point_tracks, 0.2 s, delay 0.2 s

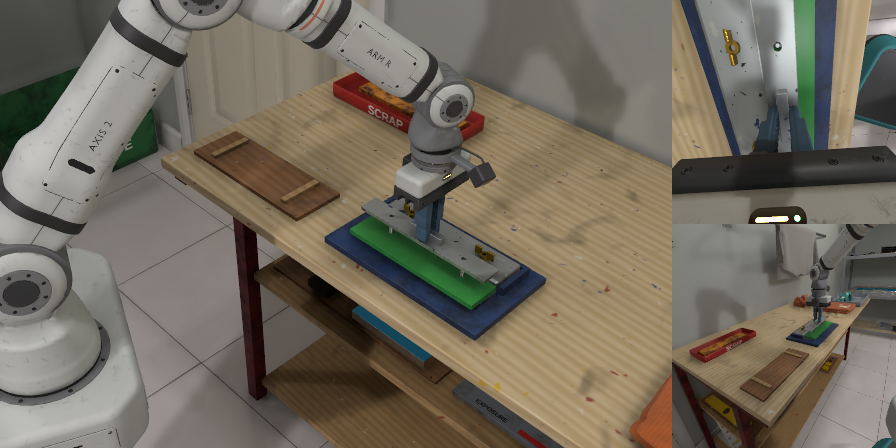R 135 8 1209, -1 79 62, -72 43 -55, 11. Base. Camera 1586, 1 -79 -62
0: (433.3, 160.3, 1.135)
1: (433.6, 223.7, 1.217)
2: (419.6, 232.9, 1.200)
base: (0.000, 0.000, 0.000)

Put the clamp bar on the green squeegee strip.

0: (433.7, 162.7, 1.137)
1: (431.6, 227.5, 1.217)
2: (422.6, 233.4, 1.206)
